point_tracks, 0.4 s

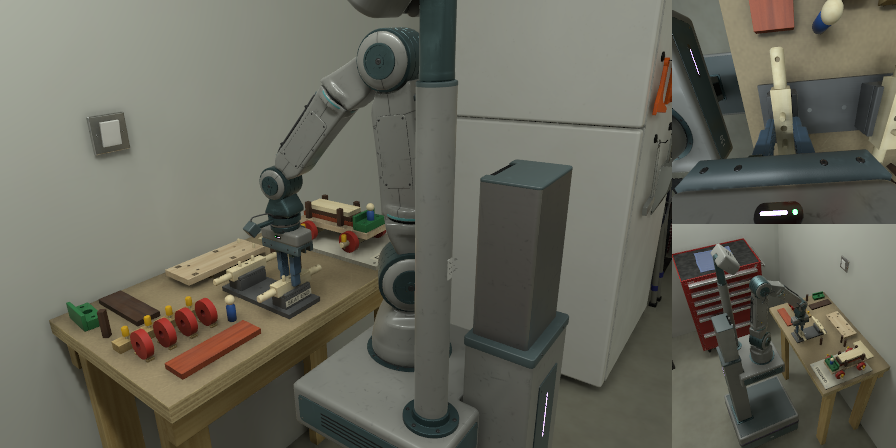R -101 120 1150, 5 94 35, -76 -19 62, 23. Base. Camera 575, -5 -94 -35
0: (284.6, 226.7, 1.108)
1: (296.3, 279.6, 1.137)
2: (282.6, 274.7, 1.164)
base: (0.000, 0.000, 0.000)

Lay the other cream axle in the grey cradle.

0: (284.7, 228.6, 1.110)
1: (292.7, 280.1, 1.146)
2: (286.3, 277.8, 1.158)
